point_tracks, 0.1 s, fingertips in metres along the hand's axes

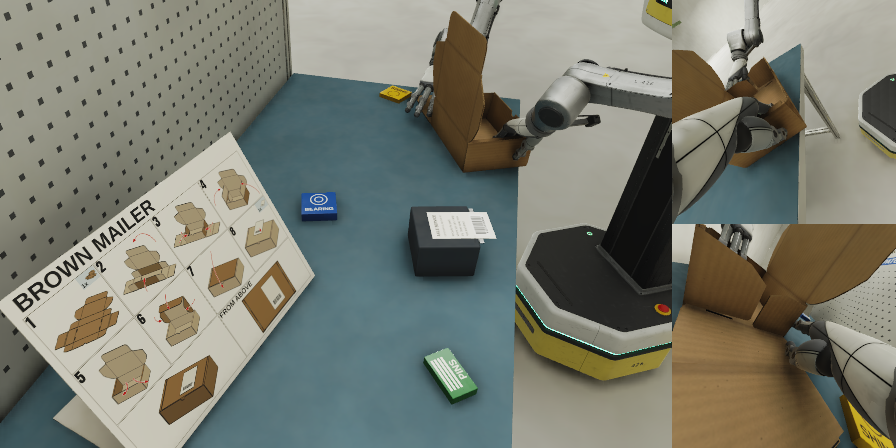R 267 -300 1485, -15 93 32, -41 24 -88, 48, tips 28 93 109, 36 152 107, 6 163 113, -24 154 108. L 418 -136 1202, -2 78 63, 18 62 -76, 5, tips 24 -79 122, 29 -100 132, 6 -99 141, -18 -100 134. Base. Camera 1540, 0 -77 -63
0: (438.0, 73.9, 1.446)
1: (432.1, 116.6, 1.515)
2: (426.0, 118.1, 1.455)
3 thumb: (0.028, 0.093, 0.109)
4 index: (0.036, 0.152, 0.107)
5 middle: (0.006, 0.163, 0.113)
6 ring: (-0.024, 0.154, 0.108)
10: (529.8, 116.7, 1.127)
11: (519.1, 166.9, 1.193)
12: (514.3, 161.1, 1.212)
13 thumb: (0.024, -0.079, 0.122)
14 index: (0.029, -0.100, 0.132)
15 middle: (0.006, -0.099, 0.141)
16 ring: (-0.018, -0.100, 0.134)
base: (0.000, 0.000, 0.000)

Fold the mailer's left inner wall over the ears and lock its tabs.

0: (438.0, 78.4, 1.454)
1: (433.2, 119.4, 1.540)
2: (424.8, 123.1, 1.453)
3 thumb: (0.021, 0.063, 0.130)
4 index: (0.043, 0.153, 0.102)
5 middle: (0.006, 0.164, 0.113)
6 ring: (-0.024, 0.154, 0.107)
10: (526.9, 125.9, 1.143)
11: (518.1, 175.3, 1.207)
12: (514.1, 171.0, 1.222)
13 thumb: (0.027, -0.091, 0.113)
14 index: (0.029, -0.094, 0.133)
15 middle: (0.006, -0.094, 0.141)
16 ring: (-0.017, -0.093, 0.135)
